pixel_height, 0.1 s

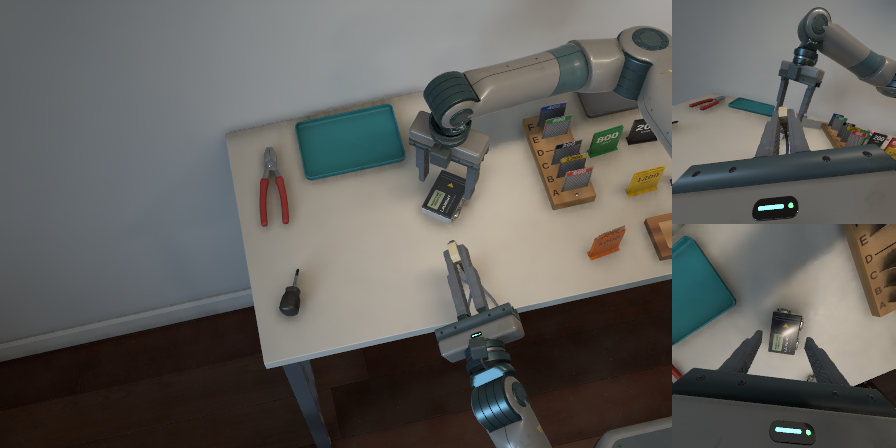R 86 1404 814, 0 100 0, 89 0 -46, 79. L 91 1340 634, -19 2 98, 90 -39 18, 14. Camera 1473, -7 88 46, 100 8 0

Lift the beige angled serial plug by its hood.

R446181070 L456256134510499450486
